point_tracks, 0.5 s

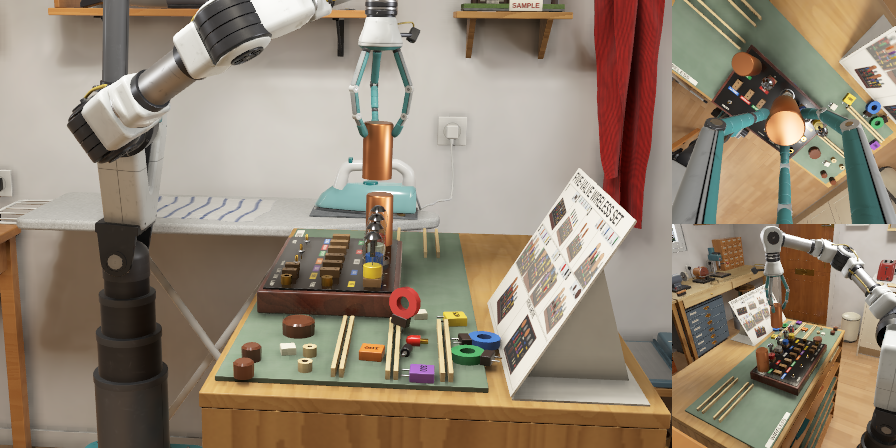R 80 -184 1671, -2 97 23, 11 23 -97, 52, tips 0 -31 205, 28 18 205, -28 17 205. Base. Camera 527, 1 -97 -23
0: (378.9, 61.3, 1.643)
1: (374.2, 123.4, 1.706)
2: (380.1, 128.1, 1.637)
3: (0.000, -0.031, 0.205)
4: (0.028, 0.018, 0.205)
5: (-0.028, 0.017, 0.205)
base: (0.000, 0.000, 0.000)

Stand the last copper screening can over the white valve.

0: (378.5, 91.5, 1.648)
1: (375.2, 152.9, 1.703)
2: (379.2, 157.6, 1.648)
3: (0.000, -0.012, 0.201)
4: (0.007, 0.003, 0.200)
5: (-0.006, 0.002, 0.200)
